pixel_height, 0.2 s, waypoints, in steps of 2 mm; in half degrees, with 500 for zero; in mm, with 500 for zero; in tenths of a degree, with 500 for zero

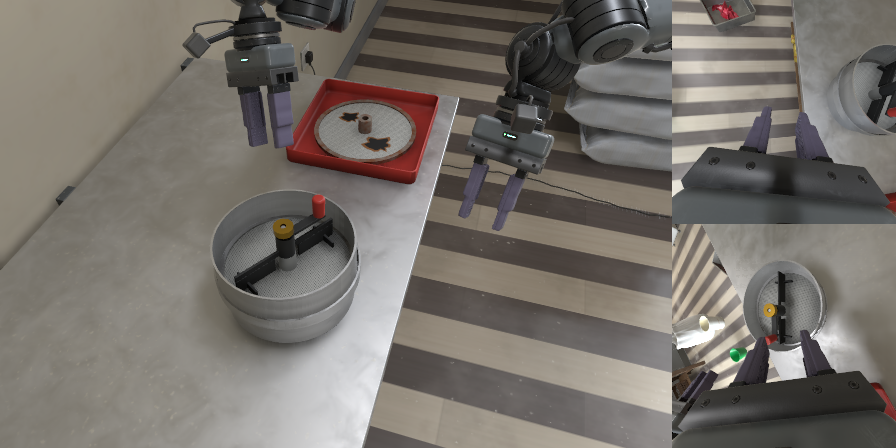R -103 482 619, 8 87 -49, -74 38 56, 45. L 185 530 509, -30 81 -50, -86 -1 51, 35. Base. Camera 1575, -2 73 68, 100 2 0

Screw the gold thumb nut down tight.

done
